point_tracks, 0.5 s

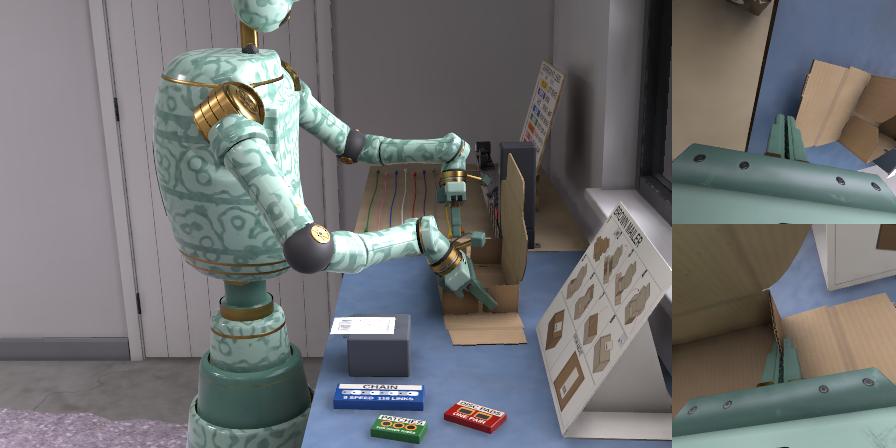R 320 162 1805, 71 66 26, -4 40 -92, 2. L 302 21 2185, 4 99 -12, -5 -12 -99, 2. Base. Camera 702, -4 -96 -28
0: (450.1, 263.6, 1.774)
1: (488.4, 298.3, 1.815)
2: (489.7, 303.5, 1.795)
10: (452.9, 184.4, 2.199)
11: (455.8, 231.1, 2.173)
12: (455.0, 232.0, 2.196)
base: (0.000, 0.000, 0.000)

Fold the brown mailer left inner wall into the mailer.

0: (450.4, 264.3, 1.774)
1: (488.6, 299.1, 1.815)
2: (489.8, 303.9, 1.796)
10: (454.1, 186.2, 2.171)
11: (457.2, 233.5, 2.145)
12: (456.3, 234.5, 2.171)
